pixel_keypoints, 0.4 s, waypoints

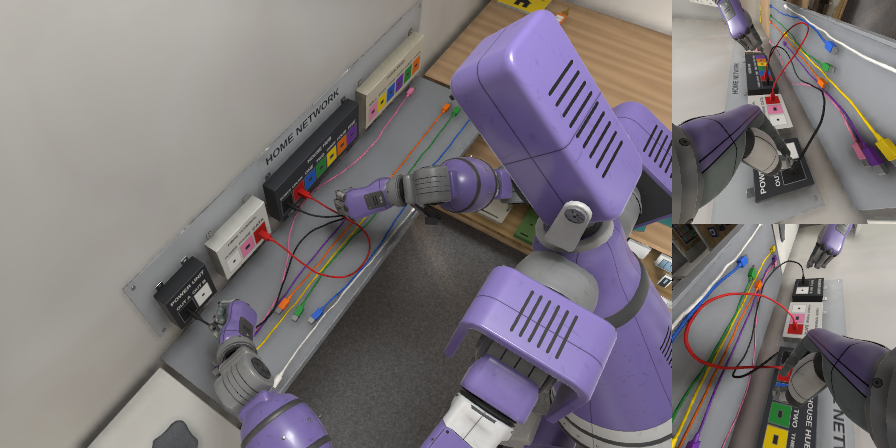R 25 -54 1184, -40 -20 90, -86 43 -29, 9, tips 15 30 124, 16 64 125, 7 43 74, -10 40 66. L -227 190 1017, -71 8 70, -41 76 -50, 0, tips 15 -40 124, 17 -54 125, 6 -44 73, -10 -40 65. Base. Camera 1077, -3 -57 -82

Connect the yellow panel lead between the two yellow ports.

R533477503516459503508464505t500500500i500500500m500500499r500500499 L424643508381654500385640501t500503501i499498501m500501500r500500501 B500500500
